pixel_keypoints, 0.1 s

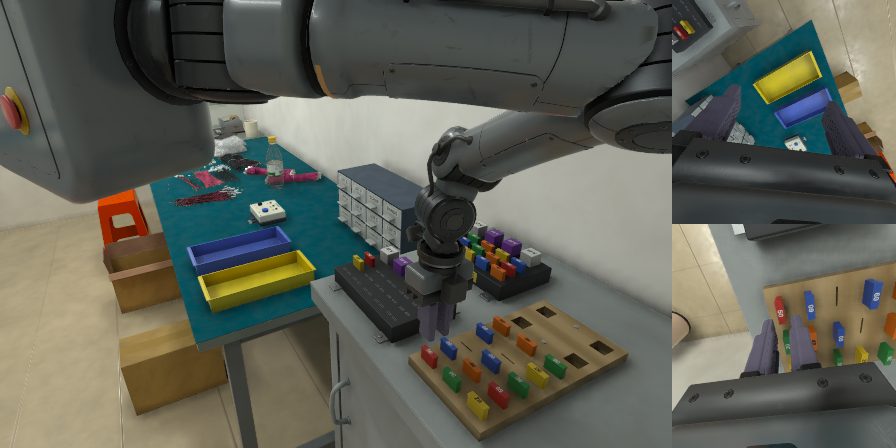R 160 169 688, 3 90 44, 90 -22 39, 18. L -248 -266 874, 3 90 43, -97 -7 23, 94. Base. Camera 550, -3 -90 -44

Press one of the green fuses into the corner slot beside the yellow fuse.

R618590454601692456620680457 L370212500355307500405307500 B500500500
